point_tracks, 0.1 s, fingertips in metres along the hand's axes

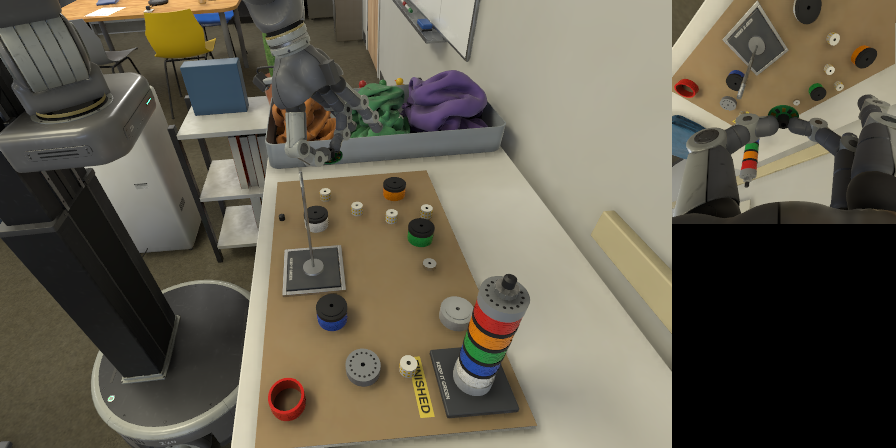R -7 -121 655, 32 75 57, 56 -64 53, 10, tips 0 -19 157, 30 103 173, 0 15 160, -30 100 174. Base. Camera 626, -5 -74 -67
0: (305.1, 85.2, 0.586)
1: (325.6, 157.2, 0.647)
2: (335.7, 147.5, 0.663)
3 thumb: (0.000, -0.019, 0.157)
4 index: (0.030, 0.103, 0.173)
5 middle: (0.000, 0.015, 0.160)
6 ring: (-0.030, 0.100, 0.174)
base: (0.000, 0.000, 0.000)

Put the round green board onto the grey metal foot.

0: (280.3, 87.9, 0.568)
1: (305.4, 159.8, 0.633)
2: (312.4, 153.2, 0.643)
3 thumb: (0.000, -0.015, 0.156)
5 middle: (0.000, 0.010, 0.158)
6 ring: (-0.030, 0.101, 0.174)
